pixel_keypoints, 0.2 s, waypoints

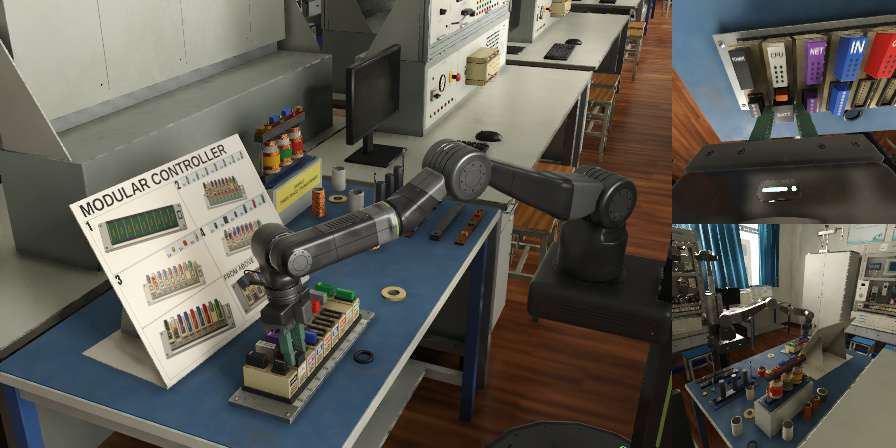R -79 247 1402, 13 93 36, 42 -38 82, 32. Base. Camera 886, -1 -91 -41

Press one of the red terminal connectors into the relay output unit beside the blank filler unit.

R449557506448650510464636501 B500500500
